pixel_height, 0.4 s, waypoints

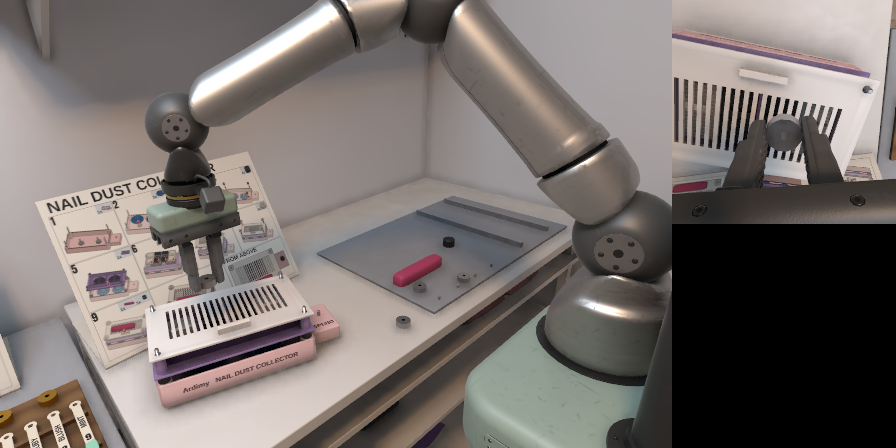R -205 313 562, 0 100 0, -76 0 -65, 25. Base. Camera 492, -2 39 92, 100 5 0

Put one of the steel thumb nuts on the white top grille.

R147300179500449499475 B500500500
